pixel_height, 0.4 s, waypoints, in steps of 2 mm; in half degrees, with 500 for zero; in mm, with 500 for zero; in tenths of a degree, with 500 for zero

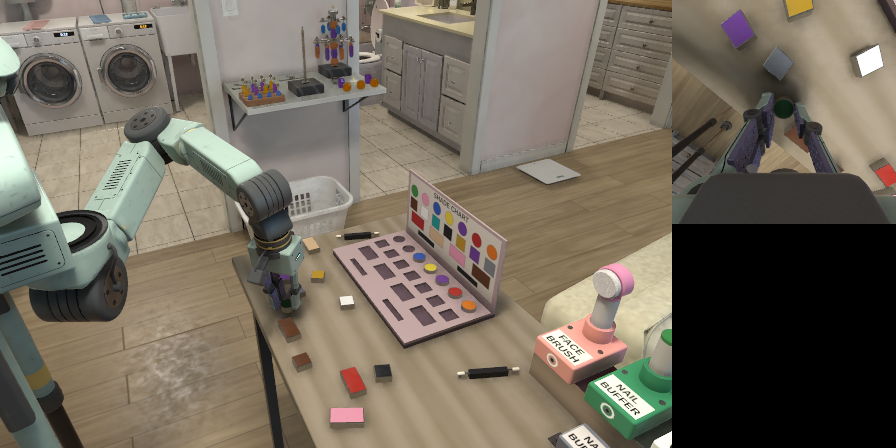R -114 614 740, 5 99 14, 93 0 -37, 26. Base. Camera 1492, -2 52 85, 100 3 0

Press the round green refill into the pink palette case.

R300274456500513500488
